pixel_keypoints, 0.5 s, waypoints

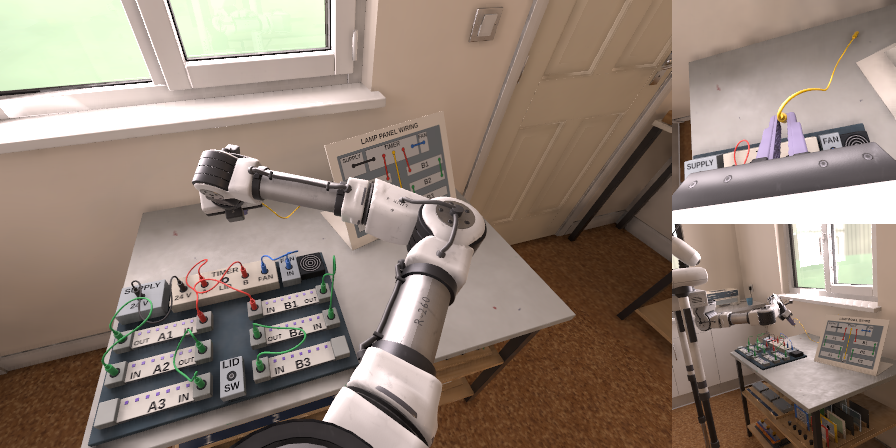R -225 -32 703, -16 21 96, 96 -19 20, 11. Base. Camera 655, 0 -72 -69

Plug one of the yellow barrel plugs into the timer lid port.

R372545488380555491390552489
